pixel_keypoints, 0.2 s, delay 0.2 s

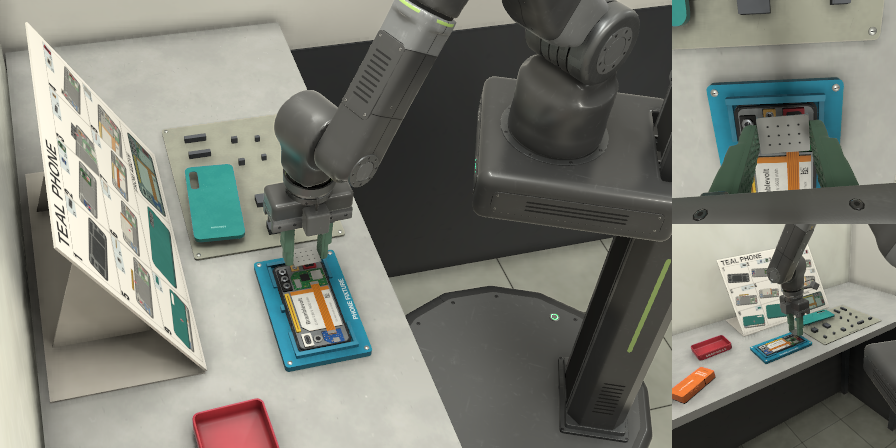R -43 39 1392, -6 70 71, 95 -19 27, 39. Camera 1060, 6 -71 -71

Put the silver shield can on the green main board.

R477472501456569502493560500
